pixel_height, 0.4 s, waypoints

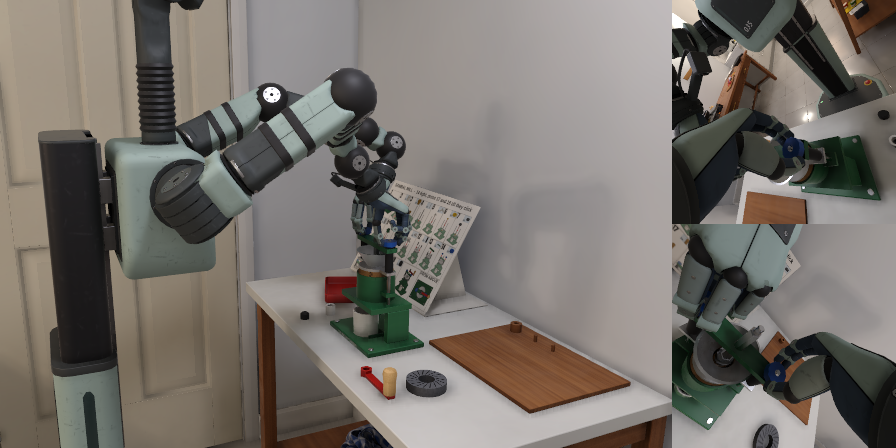R 115 367 1344, -1 100 0, 92 0 39, 25, tips 12 20 105, 20 57 105, 6 57 105, -8 34 56. L 67 366 1450, 1 100 0, 54 -1 84, 25, tips 13 -19 104, 20 -57 106, 6 -57 105, -8 -33 55. Base. Camera 609, 0 24 97, 100 0 0

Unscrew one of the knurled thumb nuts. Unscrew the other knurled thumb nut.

R388239242500472500482t502515496i499495498m499494497r500500498 L363227242500471501483t500490498i499504499m499505498r500500497 B500500500
